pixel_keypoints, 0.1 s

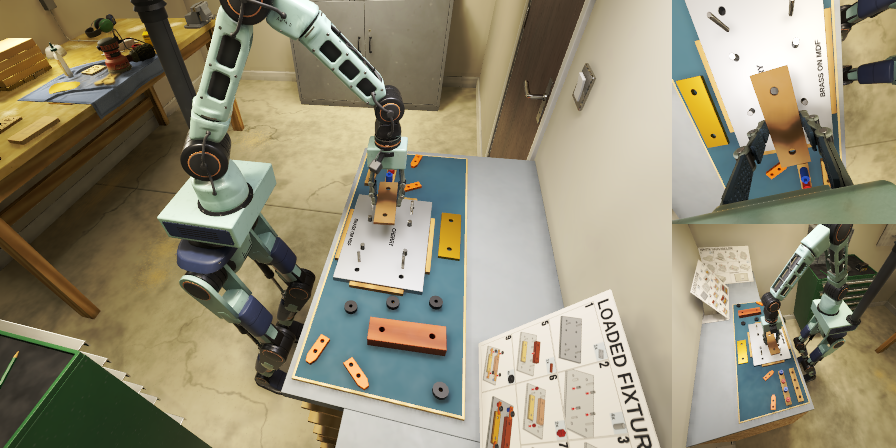R 142 -73 998, 9 69 72, -98 -7 19, 55. Base. Camera 786, -8 -69 -72

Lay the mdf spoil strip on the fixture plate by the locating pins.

R536425480548478482524474482 B500500500
